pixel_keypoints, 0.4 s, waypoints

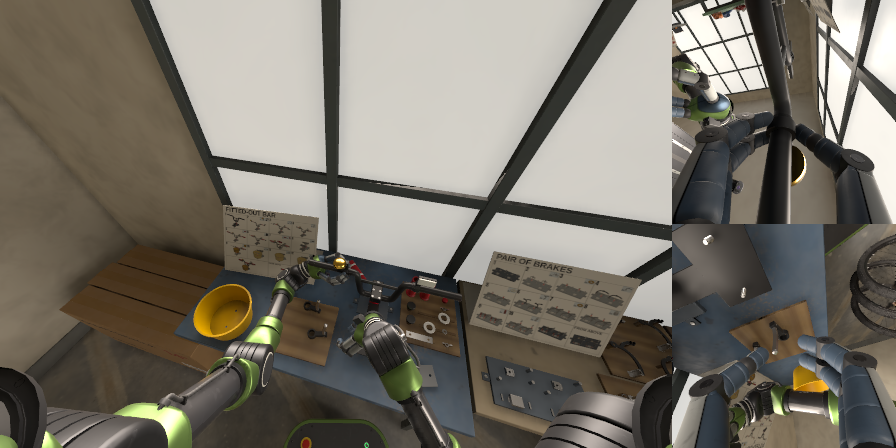R 35 335 670, -45 53 72, -49 53 -69, 32, tips 0 -25 145, 12 24 146, -12 24 147. L 31 156 759, 85 0 -52, 28 -85 45, 21, tips 0 18 143, 12 -20 146, -12 -20 146. Base. Camera 1652, 0 -72 -69

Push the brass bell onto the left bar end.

R534654500515652504507679495t500500500i500500500m500500500 L479562500508561497506571505t500469483i500529488m500527488 B500499499
